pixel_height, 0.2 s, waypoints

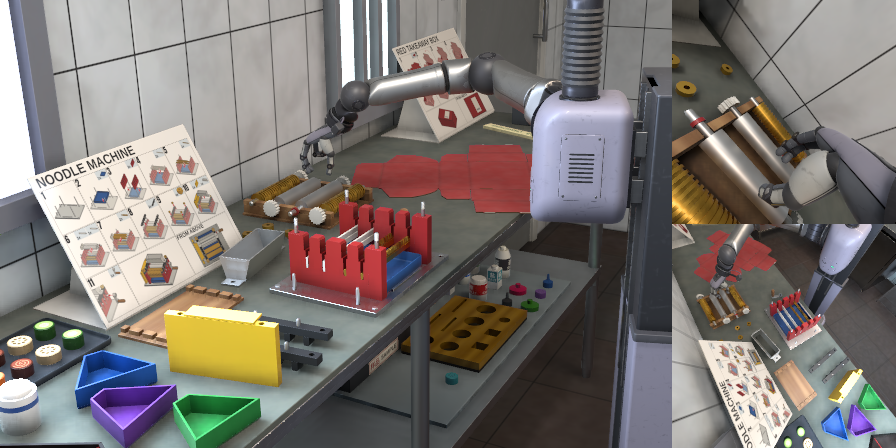R -60 616 2021, 0 100 0, -87 0 49, 38, tips 12 14 105, 20 64 105, 6 65 106, -8 34 55. Base. Camera 714, -1 35 94, 100 3 0

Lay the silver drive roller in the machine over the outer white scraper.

R318170094500500500501t500500500m500500500r500500500 B500500500
